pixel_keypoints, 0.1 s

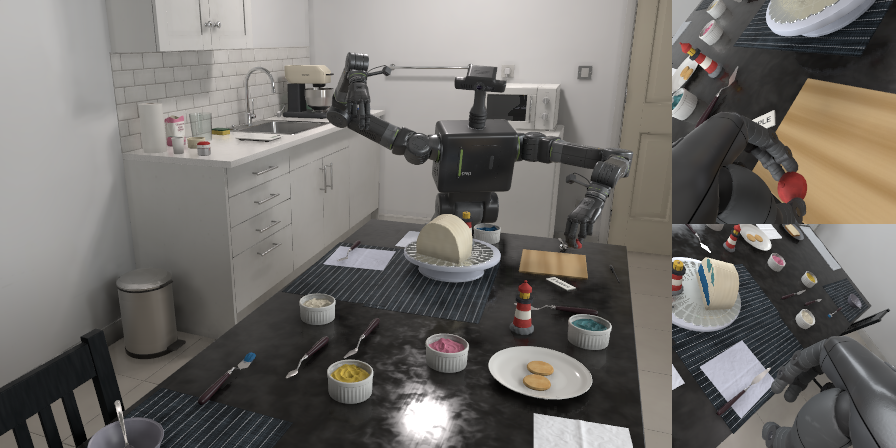R 92 -333 1990, 2 96 29, 3 29 -96, 27, tips 15 26 125, 24 68 125, 6 68 125, -10 40 66, -21 39 59. L 725 55 1796, 2 96 29, 78 -20 60, 23, tips 15 -26 124, 23 -63 125, 6 -64 125, -10 -40 60, -21 -40 55. Base. Camera 664, -2 -96 -29

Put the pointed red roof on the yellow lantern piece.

R526296500526349502527352498t500499500i500500500m500499500r500500499l500500499 L725454493724511490719513495t501492498i500503499m500504499r500500498l500500499
